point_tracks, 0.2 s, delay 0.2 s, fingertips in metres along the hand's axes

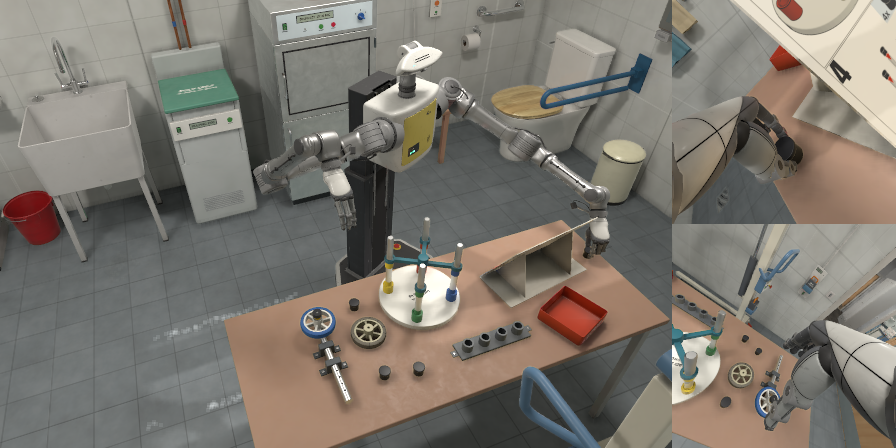R 29 -33 1620, 5 78 62, 32 57 -75, 104, tips 9 -10 133, 25 112 135, 7 113 135, -11 113 131. L 1019 115 2035, 3 78 62, 3 -62 78, 15, tips 14 -25 134, 21 -67 135, 7 -47 77, -11 -44 69. Base. Camera 2207, -3 -75 -66
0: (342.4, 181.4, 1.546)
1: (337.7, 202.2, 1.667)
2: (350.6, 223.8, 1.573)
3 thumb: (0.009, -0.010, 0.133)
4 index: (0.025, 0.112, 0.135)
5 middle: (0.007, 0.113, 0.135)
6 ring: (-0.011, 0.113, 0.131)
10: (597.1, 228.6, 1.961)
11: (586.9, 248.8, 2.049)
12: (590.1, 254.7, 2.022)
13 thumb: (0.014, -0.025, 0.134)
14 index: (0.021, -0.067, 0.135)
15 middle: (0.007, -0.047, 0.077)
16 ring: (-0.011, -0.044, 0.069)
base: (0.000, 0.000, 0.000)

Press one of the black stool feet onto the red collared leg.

0: (342.4, 181.4, 1.546)
1: (337.7, 202.3, 1.667)
2: (350.6, 223.9, 1.573)
10: (597.6, 227.6, 1.956)
11: (588.1, 249.1, 2.039)
12: (589.9, 252.5, 2.023)
13 thumb: (0.019, -0.065, 0.118)
14 index: (0.024, -0.031, 0.116)
15 middle: (0.007, -0.047, 0.073)
16 ring: (-0.011, -0.044, 0.065)
